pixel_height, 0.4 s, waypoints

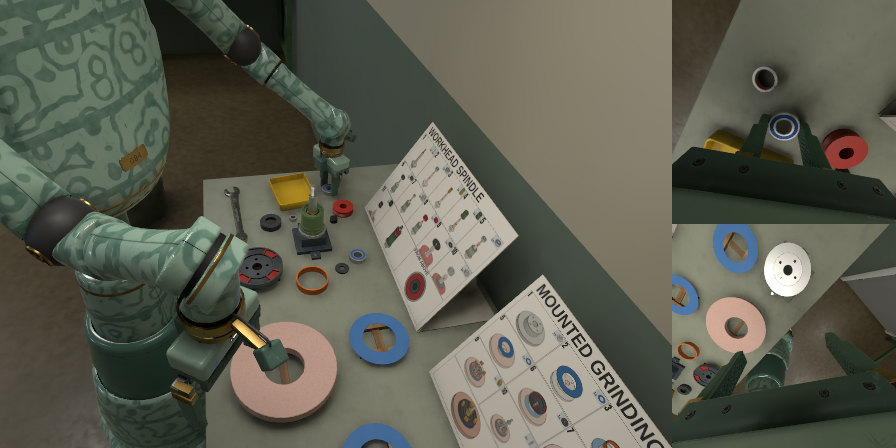R -109 532 296, 0 100 0, -39 0 -92, 110. L 25 793 1050, 0 100 1, 59 1 -81, 41. Base. Camera 811, 4 67 75, 100 -6 0

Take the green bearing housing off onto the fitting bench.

R225376278 L328186018500500500515
